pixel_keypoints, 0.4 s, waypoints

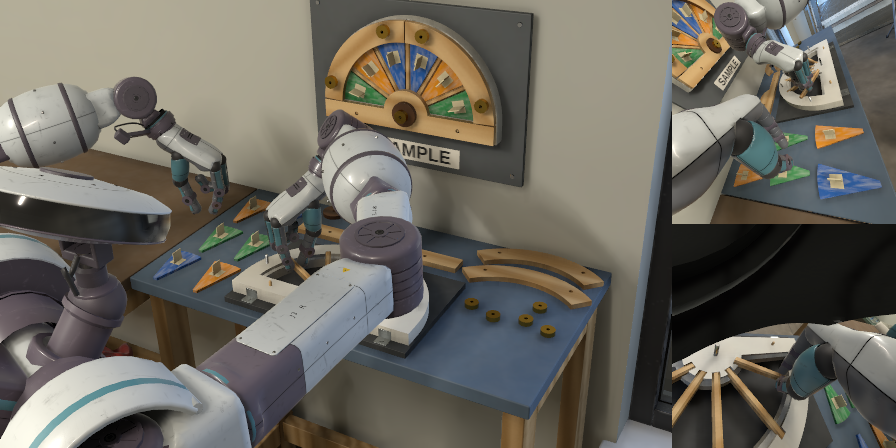R -78 67 1688, 2 89 45, -94 17 -30, 0, tips 21 44 153, 24 69 156, 8 55 80. L -263 -38 1783, 5 87 49, -99 -1 12, 5, tips 21 -40 153, 24 -76 155, 8 -54 93. Camera 1755, -5 -88 -48

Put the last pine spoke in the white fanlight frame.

R456470502t500508498i501493498m500500500 L361389500362470500377470500t500500500i499500500m500500500
